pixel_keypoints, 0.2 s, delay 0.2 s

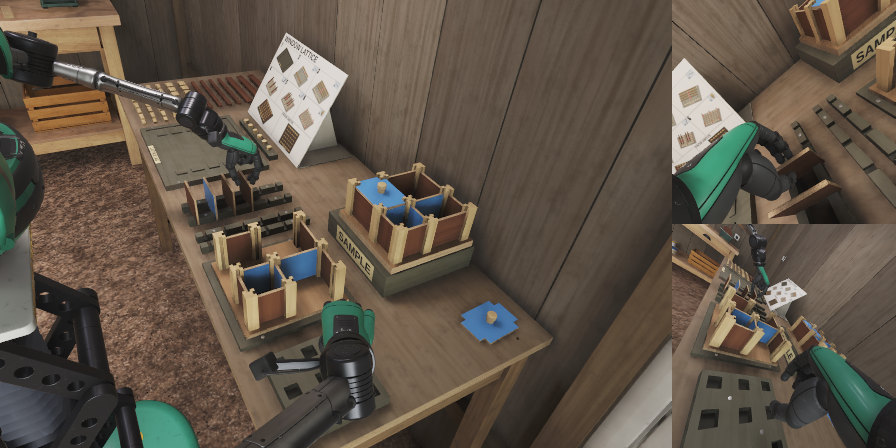R -4 188 725, -5 53 85, 3 -85 53, 19, tips 15 23 125, 15 71 125, 6 43 74, -10 41 66, -21 39 59. L -229 -113 1147, -6 79 61, -88 24 -41, 18, tips 15 -30 124, 23 -63 126, 6 -63 125, -10 -40 66, -21 -39 60. Base. Camera 703, 6 -79 -61

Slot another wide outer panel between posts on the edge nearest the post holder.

R500634500496694498497654502t500500500i500500500m500500500l500500499 L406369500403434502414431499t500495500i500506500m500505500r500500500l500499499 B500500500
